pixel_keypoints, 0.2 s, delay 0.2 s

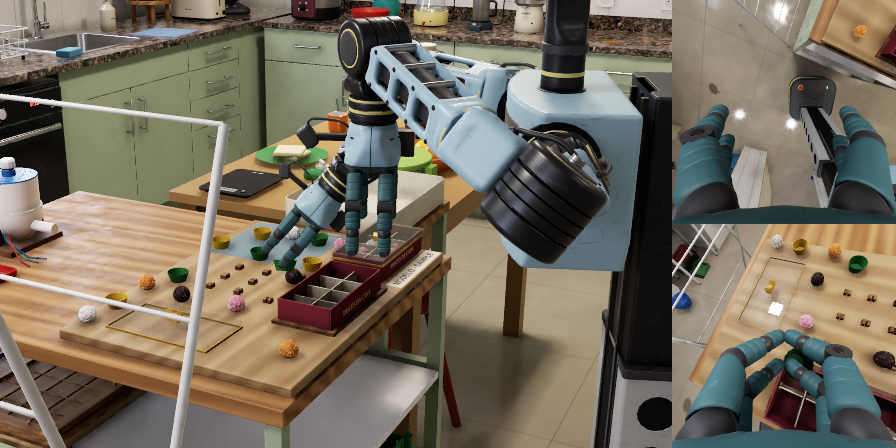R -95 46 1581, -65 74 20, 9 -19 98, 0, tips 18 -6 131, 19 8 130, -19 7 131, -19 -8 131. L 44 3 1184, 0 94 34, 11 -33 94, 112, tips 19 66 131, 19 -66 131, -19 -66 131, -19 66 131. Base. Camera 708, 0 -94 -33

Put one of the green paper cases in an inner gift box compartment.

R505464559473553527468552526t500502499i500497499m500497499r500502499 L536360501539477501531530500 B500500500
